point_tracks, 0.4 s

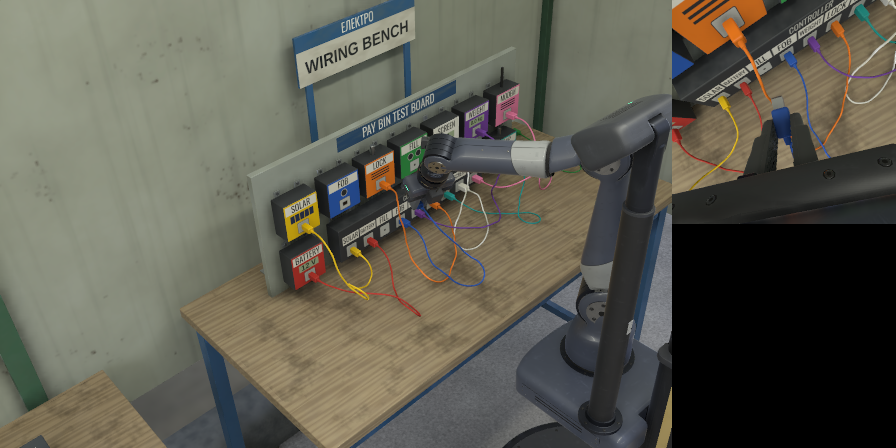R 199 -51 1796, -11 44 89, 92 -30 27, 17. Base. Camera 1242, -8 -81 -58
0: (429.5, 176.7, 1.690)
1: (411.3, 203.8, 1.791)
2: (424.9, 199.3, 1.801)
base: (0.000, 0.000, 0.000)

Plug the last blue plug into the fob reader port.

0: (391.6, 182.1, 1.677)
1: (374.1, 210.3, 1.775)
2: (380.7, 207.0, 1.783)
